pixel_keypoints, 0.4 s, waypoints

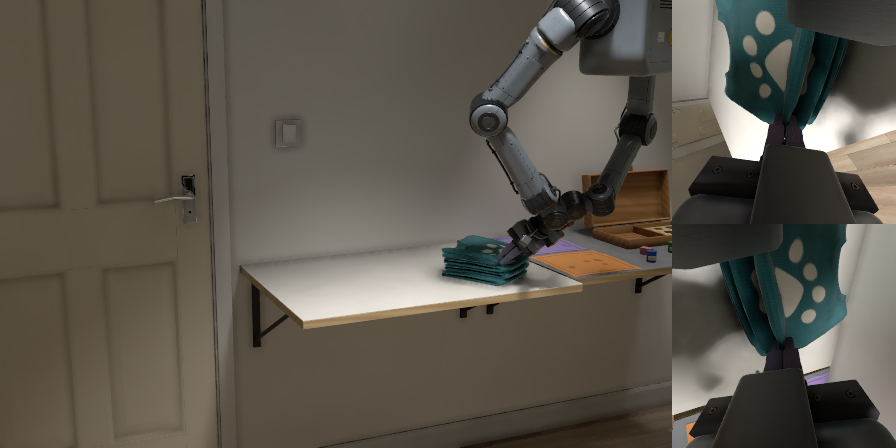R 565 74 2647, -56 60 56, -57 -78 26, 6. L 483 98 2539, -56 60 56, 57 78 -26, 7. Base. Camera 726, -1 -98 -21

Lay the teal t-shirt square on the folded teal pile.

R713496500691542498681523501 L693509499671556498660536500 B500500500
